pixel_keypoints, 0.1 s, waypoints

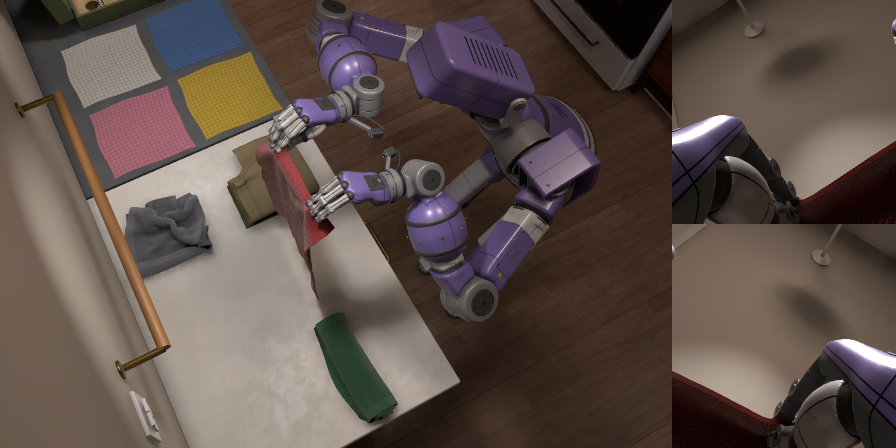R -110 -152 1323, -75 65 15, -37 -22 -90, 0, tips 16 42 124, 21 53 126, 3 49 126, -12 47 121. L -41 -34 1266, -85 48 23, 37 22 90, 0, tips 15 -43 124, 22 -50 125, 3 -48 125, -13 -47 122. Base. Camera 2415, 0 -44 -90

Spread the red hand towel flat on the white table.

R469337498427401498422396498t505539476i498475487m502484491r500500500 L512440498460489498456485498t506462477i495526486m502511493r500500500 B500500500
